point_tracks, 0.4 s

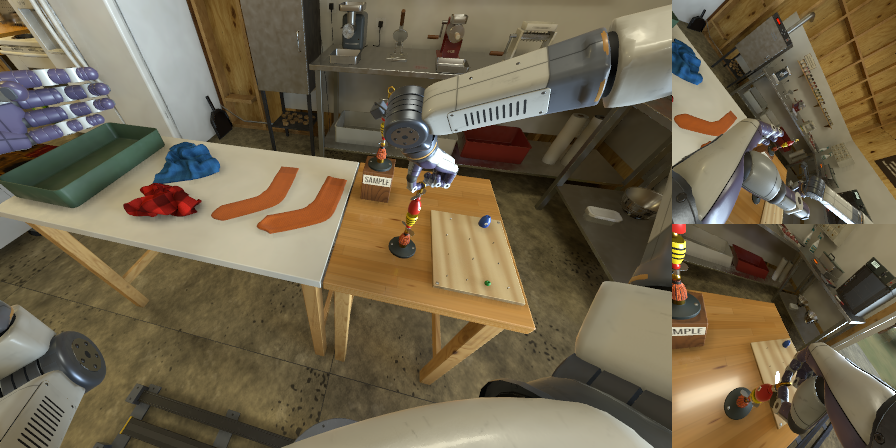R 199 -80 575, 0 69 73, 88 -34 32, 0, tips 18 36 106, 19 56 108, 7 44 72, -10 40 64, -22 40 57. L -293 -146 257, 97 -22 11, 22 56 -80, 96, tips 15 12 123, 21 -106 124, 4 -106 125, -13 -107 122, -28 -104 102. Camera 1386, 0 -69 -73
0: (435.2, 141.3, 0.488)
1: (416.7, 190.1, 0.572)
2: (423.3, 187.6, 0.579)
3: (0.018, 0.036, 0.106)
4: (0.019, 0.056, 0.108)
5: (0.007, 0.044, 0.072)
6: (-0.010, 0.040, 0.064)
7: (-0.022, 0.040, 0.057)
10: (-75.7, 102.9, 0.244)
11: (9.1, 90.9, 0.211)
12: (88.5, 78.9, 0.304)
13: (0.015, 0.012, 0.123)
14: (0.021, -0.106, 0.124)
15: (0.004, -0.106, 0.125)
16: (-0.013, -0.107, 0.122)
17: (-0.028, -0.104, 0.102)

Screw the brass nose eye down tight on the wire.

0: (435.7, 140.6, 0.490)
1: (419.8, 192.6, 0.566)
2: (421.2, 184.2, 0.588)
3: (0.017, 0.026, 0.106)
4: (0.017, 0.067, 0.108)
5: (0.006, 0.044, 0.074)
6: (-0.010, 0.040, 0.065)
7: (-0.021, 0.040, 0.058)
10: (-76.2, 103.0, 0.244)
11: (8.6, 91.0, 0.211)
12: (88.1, 78.9, 0.304)
